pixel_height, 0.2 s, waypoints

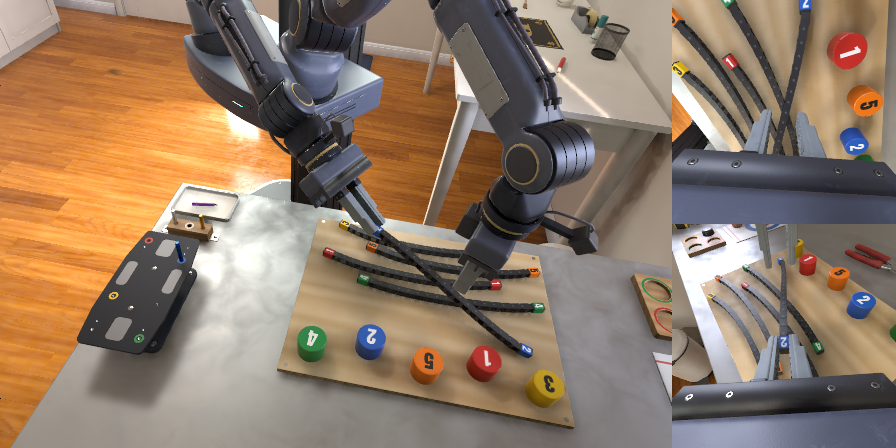R 99 492 490, 66 55 -52, -62 0 -78, 11. L 228 484 387, -7 100 6, -53 1 -85, 28. Camera 568, 6 71 70, 100 -8 0

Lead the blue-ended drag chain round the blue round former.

R372222077500500500489 L499299076496494494500
